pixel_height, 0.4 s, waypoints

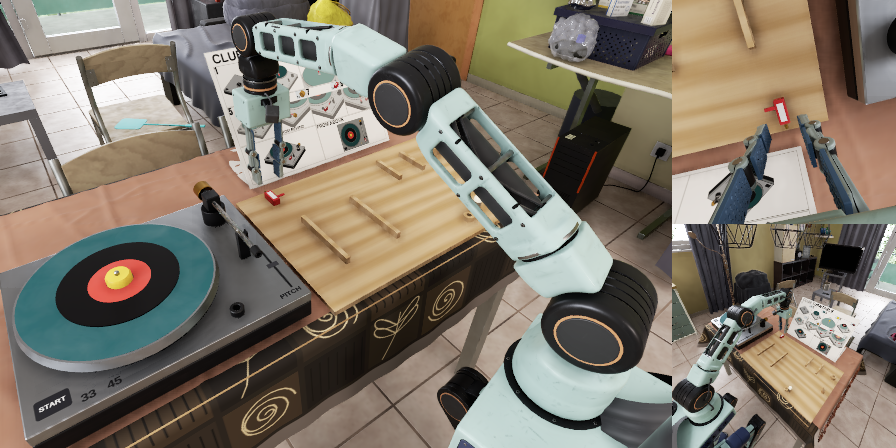R -139 494 795, -1 100 1, -80 0 -60, 40. Base. Camera 583, 1 63 78, 100 -2 0

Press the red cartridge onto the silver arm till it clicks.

R267175073500500500500 B500500500
